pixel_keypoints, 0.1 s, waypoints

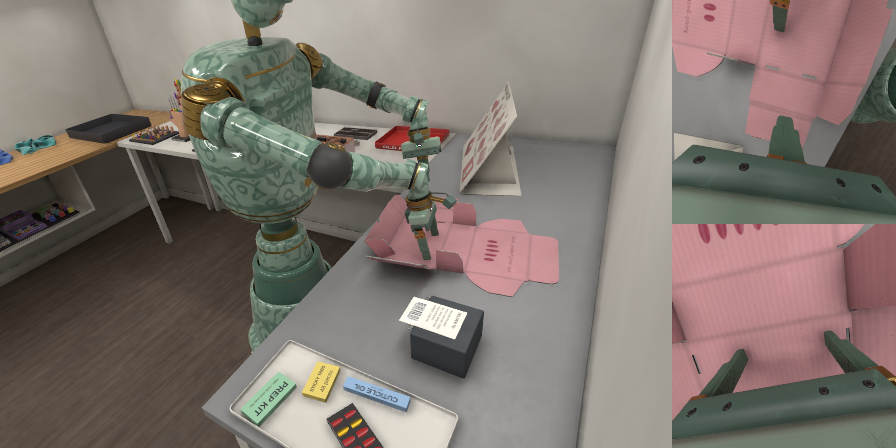R 264 53 1101, 32 85 43, -37 53 -76, 107. L 283 -144 1244, 21 95 25, -87 6 48, 0. Base. Camera 671, -13 -84 -52

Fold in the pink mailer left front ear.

R584475503597512505588552499 L564375529569430528575428528 B500500500
